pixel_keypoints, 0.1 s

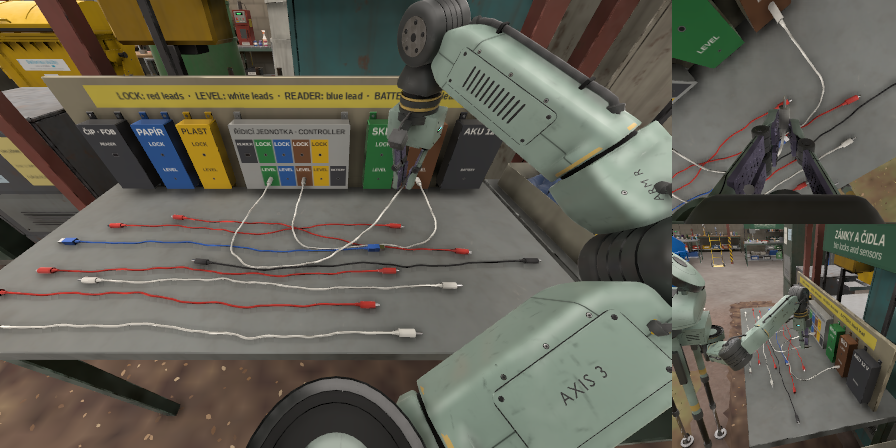R 151 -98 487, 9 66 75, 81 40 -44, 12. Base. Head 0 42. Camera 406, 0 -74 -67

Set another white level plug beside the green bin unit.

R572347540558423530567426545 B500500500
